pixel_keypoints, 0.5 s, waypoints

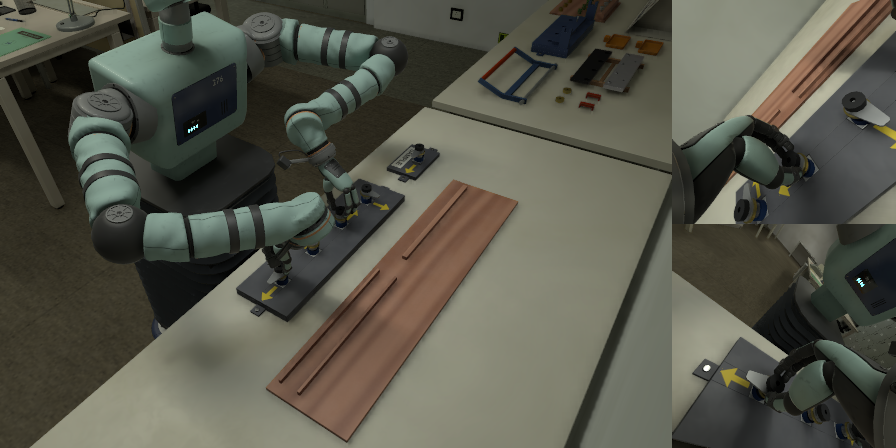R -111 82 1052, 4 75 66, -63 -49 61, 23, tips 13 21 104, 20 57 105, 6 56 105. L 9 -34 1182, 3 76 65, -82 -35 45, 22, tips 13 -23 105, 20 -57 106, 5 -57 106. Base. Camera 795, -5 -76 -65

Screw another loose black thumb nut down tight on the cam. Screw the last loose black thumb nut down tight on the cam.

R436493503445566506442555498t501512496i499494498m500494498 L501410501500473500506481503t501492498i499504499m500505498 B500500500
